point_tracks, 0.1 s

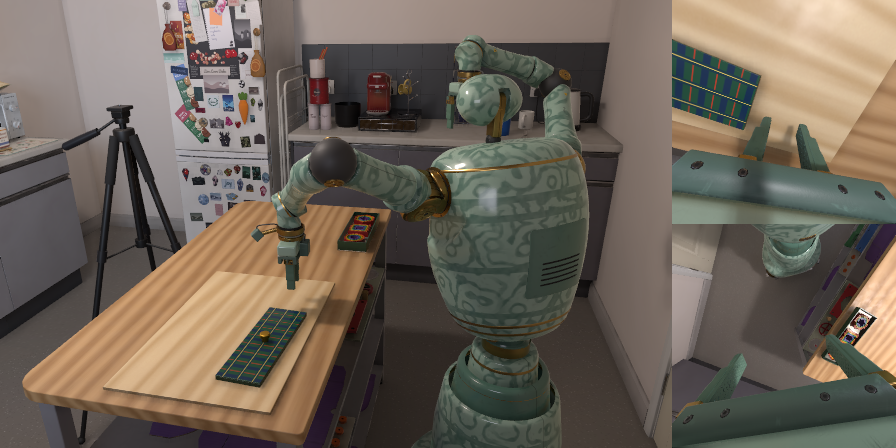R 399 -311 1621, 1 93 36, -89 17 -42, 110. L -110 145 1355, 1 93 37, 13 -37 92, 36. Base. Camera 695, -2 -93 -36
0: (467.7, 81.4, 1.579)
1: (481.1, 119.7, 1.649)
2: (447.9, 123.6, 1.594)
10: (290.1, 236.6, 1.311)
11: (294.2, 274.6, 1.381)
12: (289.8, 284.7, 1.330)
base: (0.000, 0.000, 0.000)

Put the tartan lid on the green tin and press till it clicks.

0: (467.6, 81.4, 1.579)
1: (481.0, 119.6, 1.649)
2: (447.8, 123.6, 1.594)
10: (283.0, 245.6, 1.263)
11: (287.9, 284.7, 1.332)
12: (282.0, 295.5, 1.281)
